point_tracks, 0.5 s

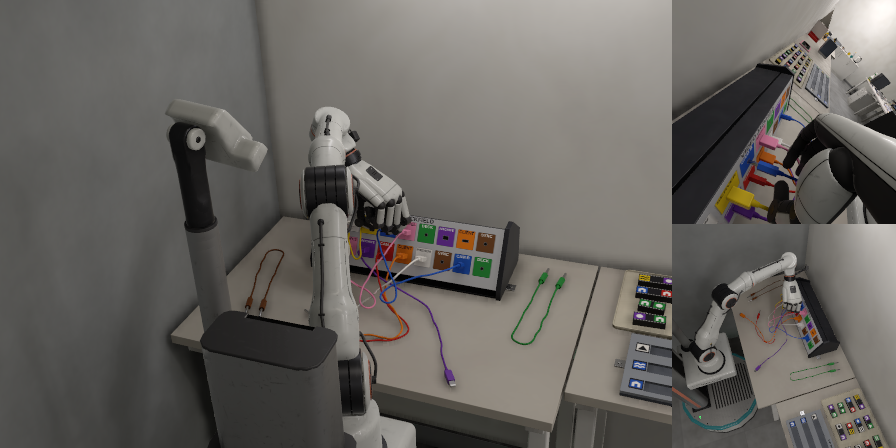R 107 24 2039, -3 89 45, 90 22 -38, 10, tips 24 44 155, 25 90 157, 9 61 105, -14 57 94, -30 56 85. Base. Camera 1178, -7 -87 -50
0: (380.9, 188.2, 1.985)
1: (372.9, 231.2, 2.044)
2: (384.0, 233.9, 2.033)
3: (0.024, 0.044, 0.155)
4: (0.025, 0.090, 0.157)
5: (0.009, 0.061, 0.105)
6: (-0.014, 0.057, 0.094)
7: (-0.030, 0.056, 0.085)
base: (0.000, 0.000, 0.000)

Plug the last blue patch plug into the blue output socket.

0: (381.4, 188.9, 1.985)
1: (375.2, 232.4, 2.043)
2: (382.7, 234.2, 2.035)
3: (0.024, 0.051, 0.155)
4: (0.026, 0.080, 0.157)
5: (0.009, 0.062, 0.105)
